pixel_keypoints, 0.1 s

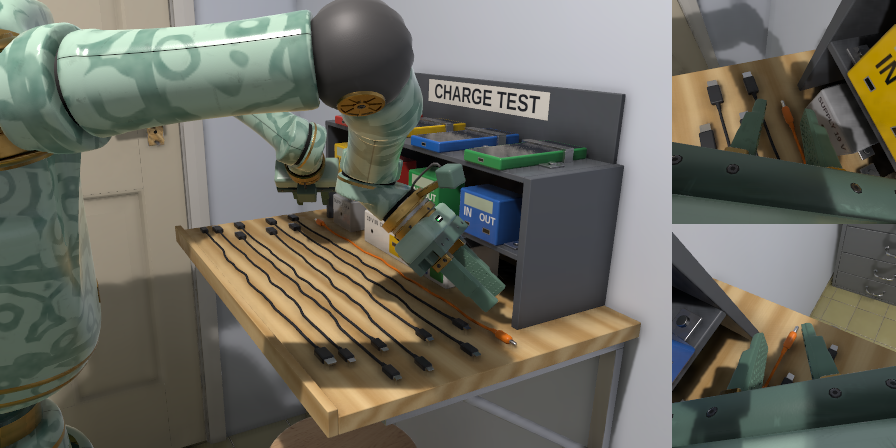R 189 84 751, 71 70 -12, -43 28 -86, 37. L -45 -50 1171, 5 38 92, 100 0 -6, 37. Base. Camera 372, -1 -95 -30

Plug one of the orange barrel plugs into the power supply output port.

R581500500 L471420504 B500500500
